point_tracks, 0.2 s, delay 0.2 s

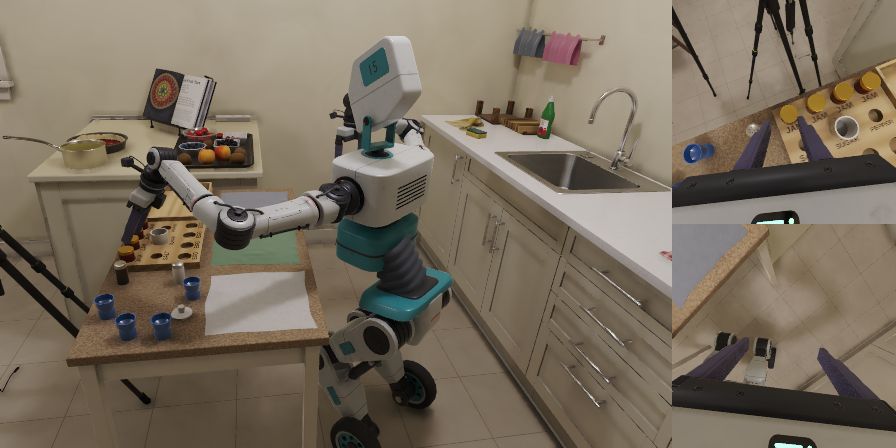R 53 -229 1859, -4 90 44, 63 -31 71, 128. L -581 28 1319, -49 77 41, 7 -44 90, 50. Base. Camera 744, 4 -90 -44
0: (350.0, 136.6, 1.807)
1: (336.6, 170.2, 1.807)
2: (359.2, 161.9, 1.911)
10: (144.4, 199.6, 1.269)
11: (136.5, 227.3, 1.350)
12: (124.9, 238.6, 1.287)
base: (0.000, 0.000, 0.000)

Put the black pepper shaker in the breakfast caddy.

0: (350.0, 136.6, 1.807)
1: (336.6, 170.3, 1.807)
2: (359.3, 161.9, 1.911)
10: (131.7, 209.6, 1.214)
11: (123.4, 238.6, 1.292)
12: (112.1, 249.8, 1.234)
